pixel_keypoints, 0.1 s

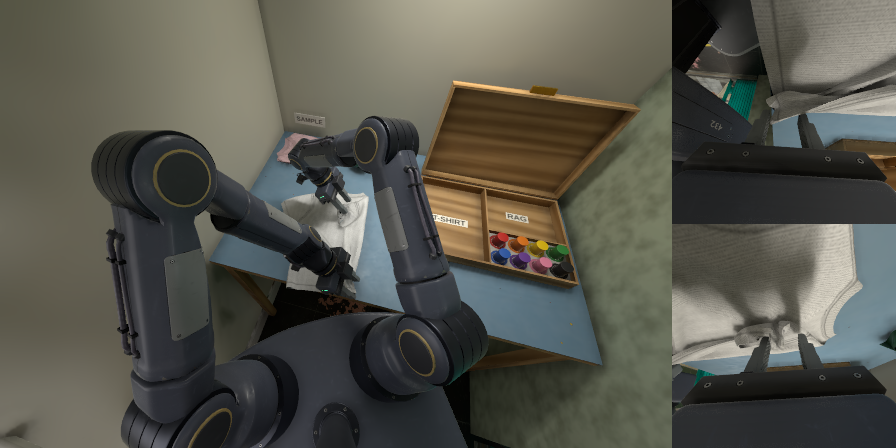R 32 -65 837, 54 57 62, 26 -81 52, 40. L 47 172 687, 54 58 61, 27 -81 53, 40. Base. Head -15 57. Camera 705, 0 -54 -84

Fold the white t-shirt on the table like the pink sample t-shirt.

R489431490506479495511459495 L493560489518576496513607496 B500500500 E501500
